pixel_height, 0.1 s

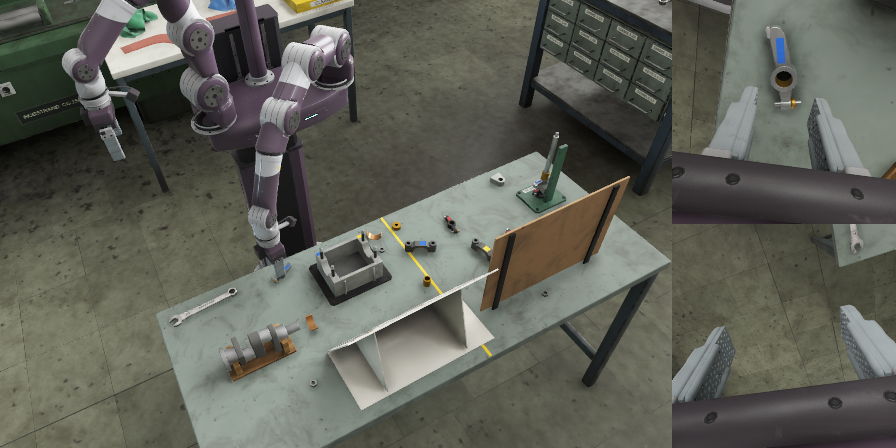R -627 862 1119, 0 100 1, 33 0 -94, 94. L -276 1307 1046, 1 100 0, 56 0 -83, 46. Base. Camera 1364, -5 73 68, 100 7 0

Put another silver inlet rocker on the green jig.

R116142502 L276266054500501500500 B500500500
